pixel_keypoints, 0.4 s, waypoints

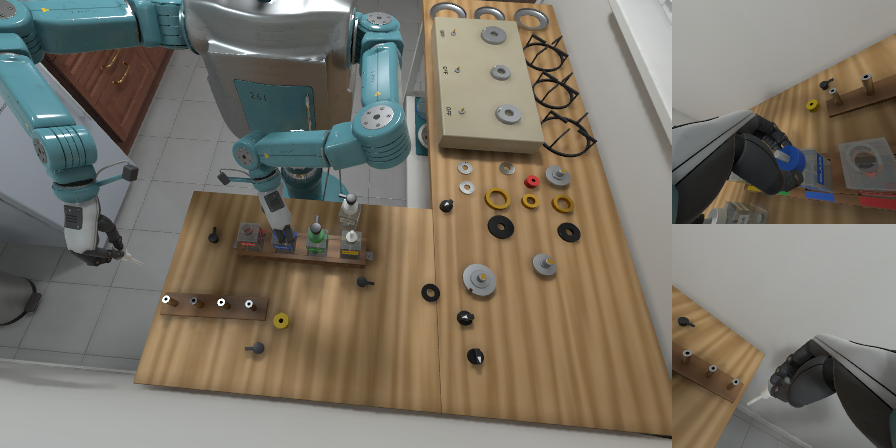R -451 53 671, 0 43 90, -19 89 -42, 0, tips 15 39 124, 24 51 126, 6 56 125. L -139 15 832, -1 43 90, -48 -80 37, 33, tips 16 -23 124, 24 -71 125, 7 -71 125. Base. Camera 893, 1 -43 -90

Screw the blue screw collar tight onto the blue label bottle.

R238500500t500505499i499498499m500495498 L437475502448499499442517505t502475492i499513497m500511496 B500500500
